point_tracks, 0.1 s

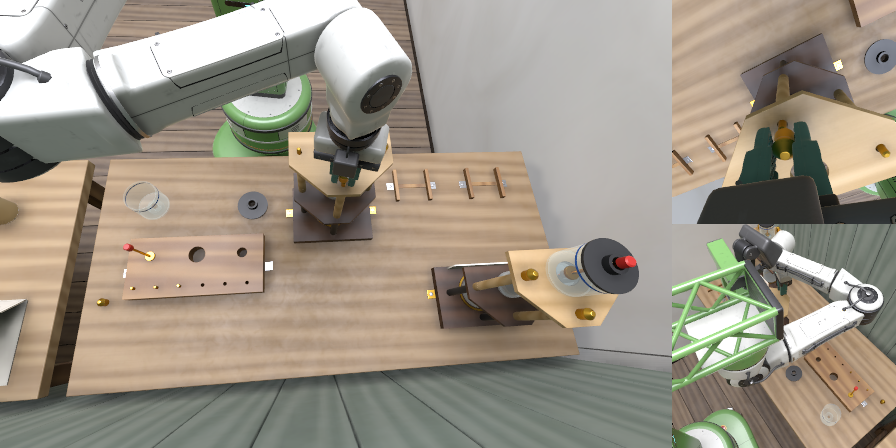R 14 -84 511, -6 31 95, -98 -21 1, 18. Base. Camera 1541, 7 -31 -95
0: (351.2, 131.2, 0.397)
1: (354.4, 176.1, 0.511)
2: (332.4, 171.4, 0.511)
base: (0.000, 0.000, 0.000)

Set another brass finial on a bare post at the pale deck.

0: (351.8, 133.6, 0.402)
1: (349.6, 176.4, 0.516)
2: (338.2, 174.0, 0.516)
